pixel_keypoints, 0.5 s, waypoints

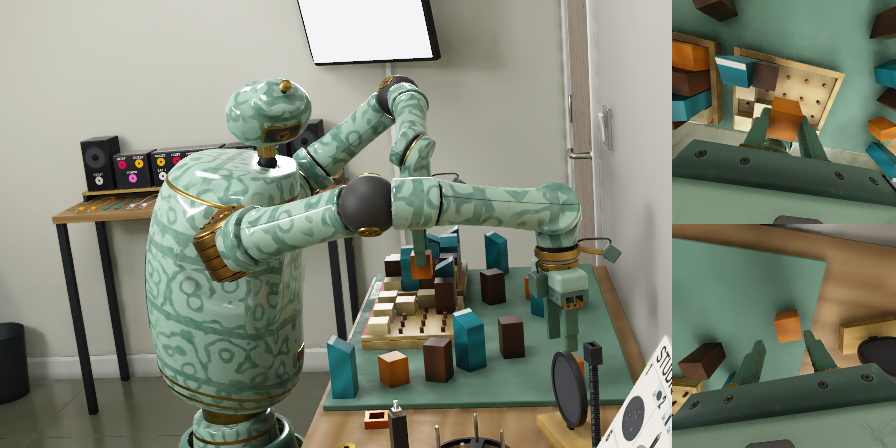R 360 181 1468, 11 97 23, 19 21 -96, 54. L 166 64 1784, 10 97 23, -18 25 -95, 37. Base. Camera 638, -10 -97 -23

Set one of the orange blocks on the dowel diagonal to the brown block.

R724583499719679498737702498 L580486505584581507585571502 B500500500
